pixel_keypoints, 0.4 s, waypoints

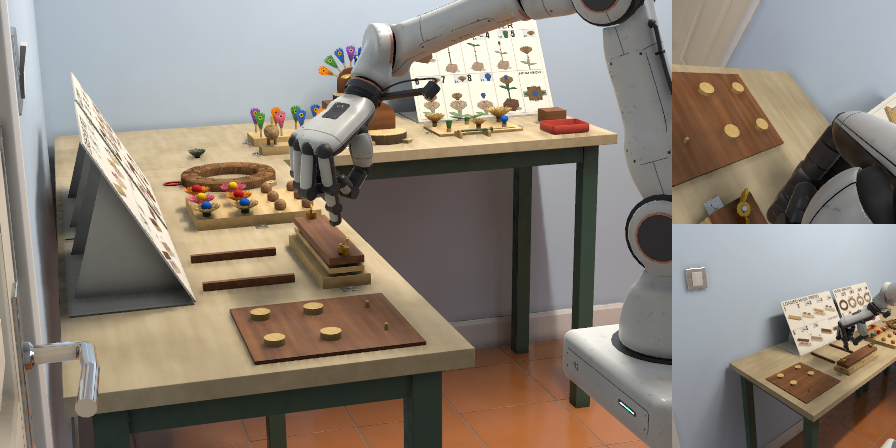R -2 -15 1809, -3 97 23, -71 14 -69, 0, tips 30 62 114, 24 68 177, 9 62 106, -14 57 94, -32 55 85. Base. Camera 562, -3 -96 -26

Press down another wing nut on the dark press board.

R502377495504486494495489494t500501499i500500500m500500500r500500500l500500500 B500500500
